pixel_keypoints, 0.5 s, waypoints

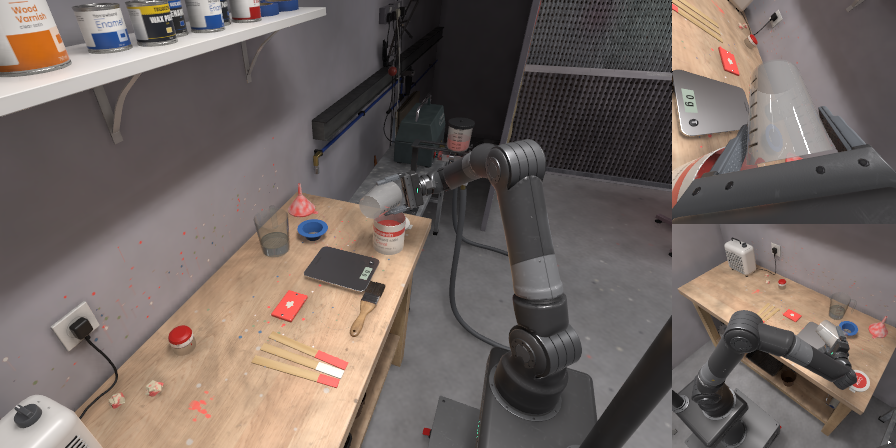R 156 -84 1235, -95 30 -7, -26 -91 -33, 94. Camera 876, -3 -82 -58

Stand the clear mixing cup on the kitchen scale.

R566444452542488499528467467
